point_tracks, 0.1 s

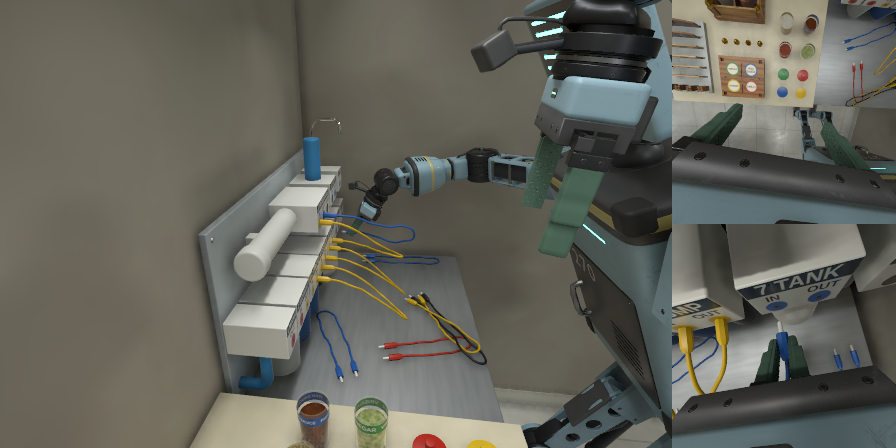R 56 24 1288, -50 76 40, 15 -38 91, 13. L 196 -9 354, -10 90 42, 32 -37 87, 110. Base. Camera 693, -3 -92 -38
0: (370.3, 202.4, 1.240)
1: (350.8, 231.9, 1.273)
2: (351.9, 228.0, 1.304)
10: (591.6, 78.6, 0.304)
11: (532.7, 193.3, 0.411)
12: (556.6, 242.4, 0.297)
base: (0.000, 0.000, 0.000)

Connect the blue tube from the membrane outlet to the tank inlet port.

0: (369.3, 202.0, 1.241)
1: (350.1, 230.7, 1.280)
2: (350.8, 228.4, 1.298)
10: (591.7, 78.6, 0.304)
11: (532.8, 193.3, 0.411)
12: (556.7, 242.4, 0.297)
